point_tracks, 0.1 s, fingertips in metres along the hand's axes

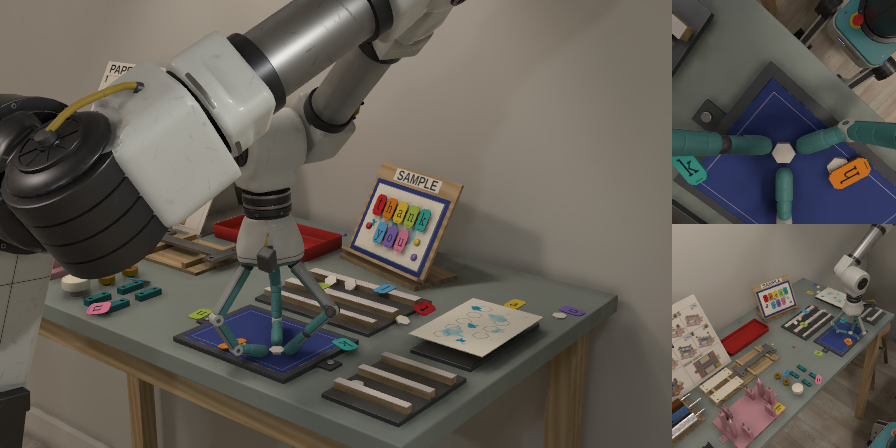R -74 182 1188, 4 96 27, -88 -9 46, 25, tips 0 -18 167, 16 10 167, -16 10 167. Base. Camera 510, 0 -96 -29
0: (271.0, 276.9, 1.156)
1: (291.9, 368.6, 1.178)
2: (262.0, 362.8, 1.199)
3 thumb: (0.000, -0.018, 0.167)
4 index: (0.016, 0.010, 0.167)
5 middle: (-0.016, 0.010, 0.167)
base: (0.000, 0.000, 0.000)

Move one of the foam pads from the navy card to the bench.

0: (271.3, 277.6, 1.156)
1: (289.2, 368.6, 1.180)
2: (265.0, 364.0, 1.197)
3 thumb: (0.000, -0.014, 0.167)
4 index: (0.013, 0.008, 0.167)
5 middle: (-0.013, 0.008, 0.167)
